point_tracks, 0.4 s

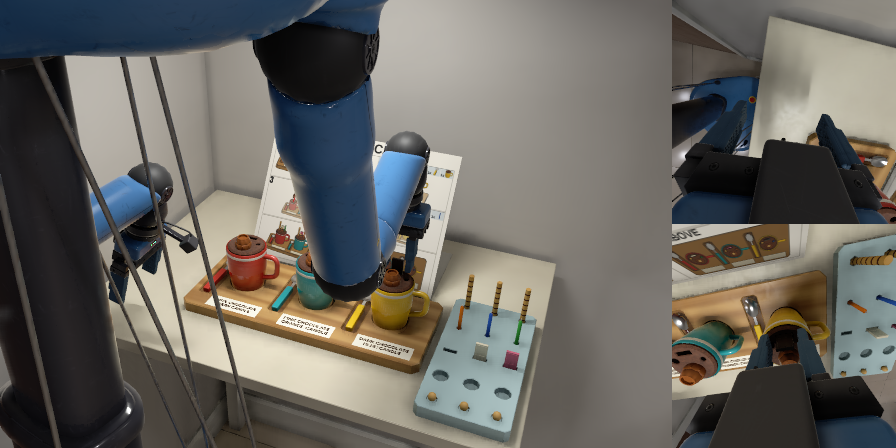R 117 70 1270, -2 86 51, 93 21 -31, 35. L -377 106 1258, -29 77 57, 34 -47 81, 94. Base. Camera 843, 3 -86 -51
0: (401.6, 204.6, 1.209)
1: (383.0, 257.0, 1.279)
2: (411.0, 263.5, 1.262)
10: (141.2, 230.6, 1.190)
11: (150.4, 263.9, 1.304)
12: (114.5, 296.7, 1.212)
base: (0.000, 0.000, 0.000)

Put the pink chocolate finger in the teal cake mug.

0: (408.6, 191.0, 1.187)
1: (389.3, 245.1, 1.256)
2: (417.9, 251.6, 1.239)
10: (141.2, 230.6, 1.190)
11: (150.3, 263.9, 1.304)
12: (114.5, 296.7, 1.212)
